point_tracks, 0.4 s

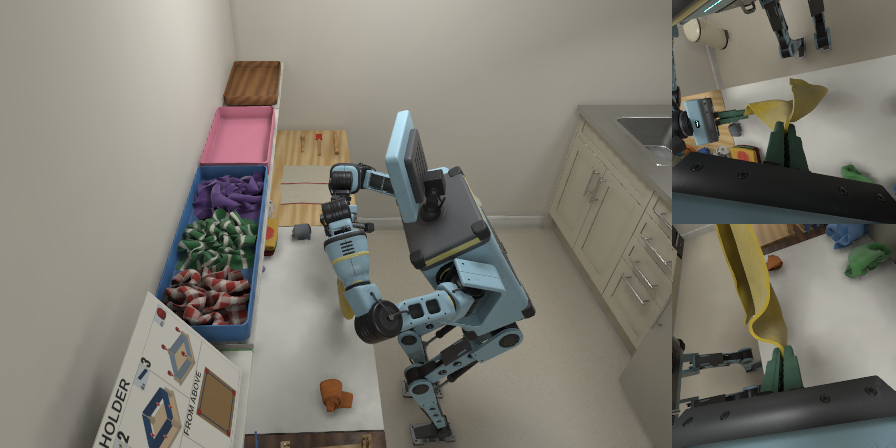R 14 55 1727, -4 100 -6, -100 -4 3, 3. L 26 71 1504, 12 49 87, -34 84 -43, 3. Base. Camera 1348, 2 -78 -62
0: (340.2, 204.5, 1.734)
1: (342.2, 238.6, 1.726)
2: (335.8, 238.4, 1.727)
10: (339.1, 227.4, 1.400)
11: (342.1, 249.4, 1.499)
12: (344.6, 242.9, 1.509)
base: (0.000, 0.000, 0.000)

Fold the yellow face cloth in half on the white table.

0: (339.0, 195.6, 1.696)
1: (341.8, 230.0, 1.712)
2: (334.9, 229.9, 1.713)
10: (340.7, 232.7, 1.399)
11: (341.0, 254.2, 1.498)
12: (344.6, 247.7, 1.508)
